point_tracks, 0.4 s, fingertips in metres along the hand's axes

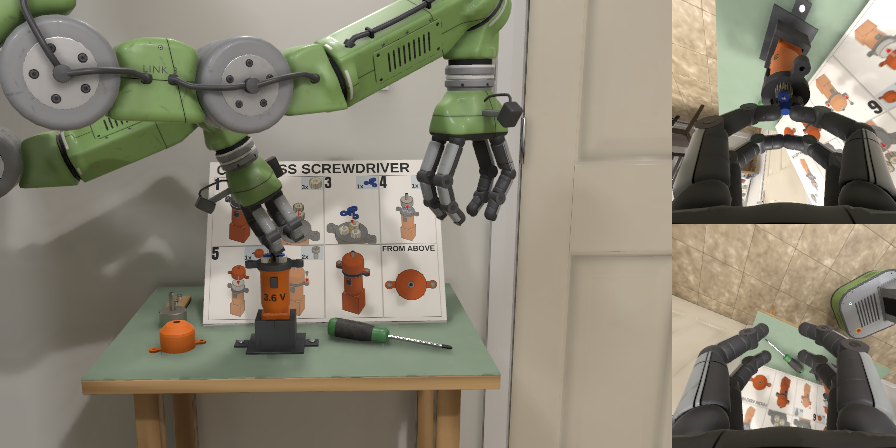R 165 -19 857, 2 98 21, -89 11 -43, 33, tips 18 -24 147, 18 24 147, -18 24 147, -18 -24 147. L -78 35 1053, 41 84 35, -39 -19 90, 7, tips 18 12 128, 18 -11 129, -18 -6 130, -18 6 130. Base. Camera 418, -1 -98 -21
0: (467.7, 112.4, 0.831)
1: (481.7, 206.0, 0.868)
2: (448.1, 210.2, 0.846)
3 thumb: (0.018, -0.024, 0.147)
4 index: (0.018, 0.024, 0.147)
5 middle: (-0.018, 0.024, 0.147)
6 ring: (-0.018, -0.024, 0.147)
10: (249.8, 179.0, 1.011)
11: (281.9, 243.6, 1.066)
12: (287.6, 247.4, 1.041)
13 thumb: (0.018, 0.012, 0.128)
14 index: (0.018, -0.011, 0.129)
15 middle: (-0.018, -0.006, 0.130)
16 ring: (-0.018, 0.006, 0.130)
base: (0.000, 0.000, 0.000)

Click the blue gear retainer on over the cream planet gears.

0: (468.7, 113.1, 0.833)
1: (482.6, 206.6, 0.870)
2: (448.9, 210.7, 0.847)
10: (249.4, 185.5, 1.014)
11: (281.8, 250.3, 1.065)
12: (286.0, 253.2, 1.047)
14 index: (0.018, -0.009, 0.129)
15 middle: (-0.018, -0.005, 0.129)
16 ring: (-0.018, 0.005, 0.129)
